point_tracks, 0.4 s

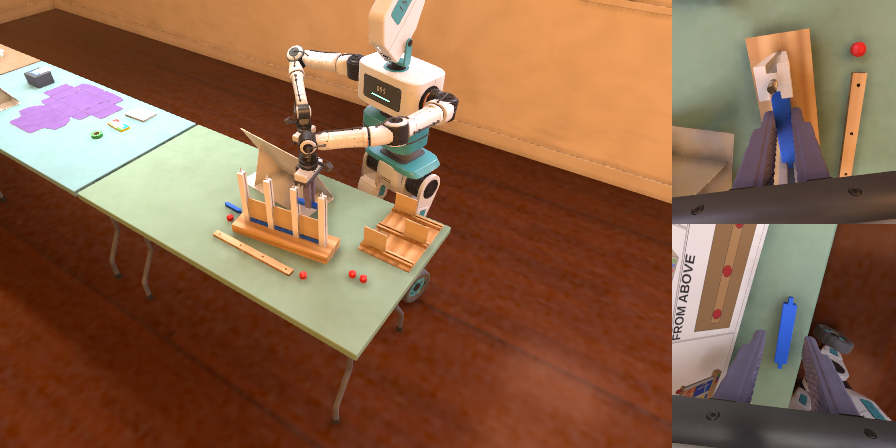R -145 -300 2238, -1 75 66, 51 -57 65, 42. L -97 -79 1742, -1 74 67, -43 60 -67, 17. Base. Camera 1334, 1 -75 -66
0: (303.7, 138.2, 2.158)
1: (301.0, 163.2, 2.218)
2: (308.1, 157.0, 2.258)
10: (308.0, 175.5, 1.662)
11: (306.6, 204.6, 1.730)
12: (311.2, 198.9, 1.755)
base: (0.000, 0.000, 0.000)

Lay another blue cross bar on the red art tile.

0: (303.7, 138.3, 2.158)
1: (301.0, 163.3, 2.218)
2: (308.2, 157.0, 2.258)
10: (308.7, 187.7, 1.698)
11: (308.3, 214.4, 1.772)
12: (310.7, 211.3, 1.786)
